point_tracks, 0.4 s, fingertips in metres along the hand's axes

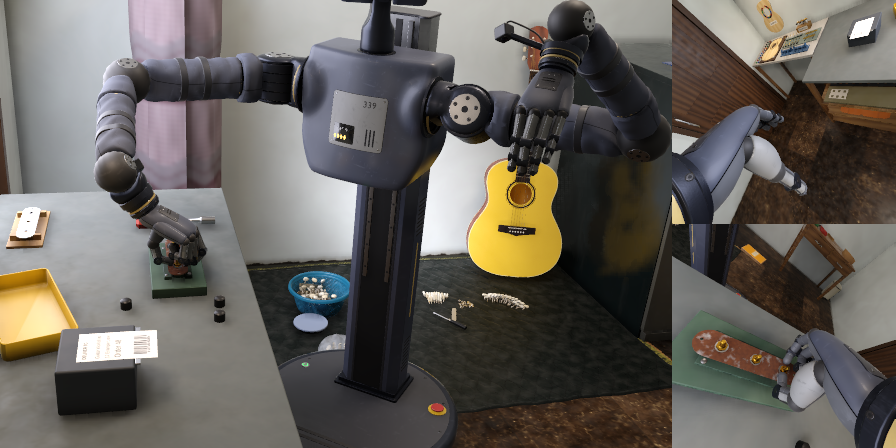R -298 83 1525, -6 91 41, 100 3 9, 6, tips 18 32 107, 18 62 108, 7 44 69, -10 40 62, -22 40 56. L 301 -109 1280, -6 91 40, 45 -33 83, 96, tips 15 12 123, 21 -106 124, 4 -106 125, -13 -107 122, -28 -104 102. Camera 740, 6 -91 -40
0: (176.2, 208.7, 1.476)
1: (170.1, 266.9, 1.524)
2: (184.2, 267.2, 1.526)
3 thumb: (0.018, 0.032, 0.107)
4 index: (0.018, 0.062, 0.108)
5 middle: (0.007, 0.044, 0.069)
6 ring: (-0.010, 0.040, 0.062)
7 little: (-0.022, 0.040, 0.056)
10: (537.1, 79.5, 1.232)
11: (533.9, 144.9, 1.328)
12: (515.1, 164.1, 1.232)
13 thumb: (0.015, 0.012, 0.123)
14 index: (0.021, -0.106, 0.124)
15 middle: (0.004, -0.106, 0.125)
16 ring: (-0.013, -0.107, 0.122)
17 little: (-0.028, -0.104, 0.102)

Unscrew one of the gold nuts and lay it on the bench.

0: (175.4, 208.2, 1.475)
1: (172.0, 264.6, 1.531)
2: (180.9, 269.3, 1.516)
3 thumb: (0.018, 0.032, 0.106)
4 index: (0.018, 0.061, 0.108)
5 middle: (0.007, 0.044, 0.073)
6 ring: (-0.010, 0.040, 0.065)
7 little: (-0.021, 0.039, 0.059)
10: (537.0, 79.3, 1.232)
11: (533.8, 144.6, 1.328)
12: (515.1, 163.9, 1.232)
